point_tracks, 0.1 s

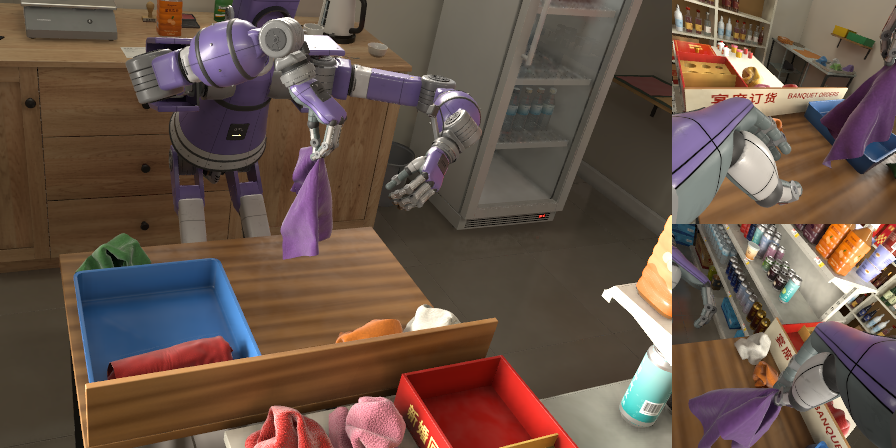R -29 -140 1327, -15 84 52, 87 36 -32, 0, tips 12 41 125, 18 51 126, 4 46 125, -13 47 122. L 126 -73 1517, -85 49 19, -13 -53 84, 35, tips 15 -22 124, 21 -72 125, 4 -72 125, -13 -73 122. Base. Camera 927, 16 -84 -52
0: (329.1, 90.8, 1.265)
1: (315.2, 148.0, 1.330)
2: (324.3, 151.4, 1.324)
3: (0.012, 0.041, 0.125)
4: (0.018, 0.051, 0.126)
5: (0.004, 0.046, 0.125)
6: (-0.013, 0.047, 0.122)
10: (440.9, 161.8, 1.494)
11: (390.3, 183.7, 1.540)
12: (395.2, 196.0, 1.494)
13: (0.015, -0.022, 0.124)
14: (0.021, -0.072, 0.125)
15: (0.004, -0.072, 0.125)
16: (-0.013, -0.073, 0.122)
base: (0.000, 0.000, 0.000)

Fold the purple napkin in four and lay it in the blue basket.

0: (329.1, 90.8, 1.265)
1: (315.2, 148.0, 1.330)
2: (324.2, 151.4, 1.324)
3: (0.017, 0.064, 0.116)
4: (0.019, 0.036, 0.119)
5: (0.005, 0.041, 0.122)
6: (-0.013, 0.048, 0.122)
10: (440.9, 161.8, 1.494)
11: (390.3, 183.6, 1.540)
12: (395.2, 196.1, 1.494)
